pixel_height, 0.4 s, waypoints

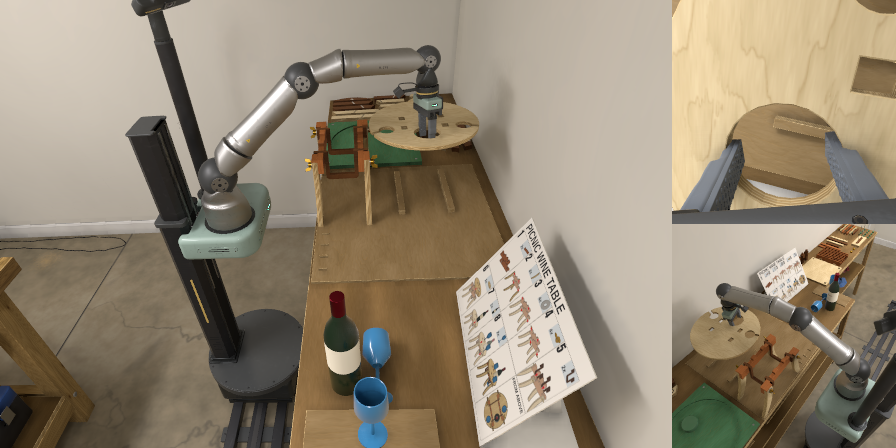R 233 650 1236, 3 99 -15, -23 15 96, 61. Base. Camera 929, -5 62 78, 100 8 0

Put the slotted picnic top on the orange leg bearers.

R397133289500504505512 B500500500
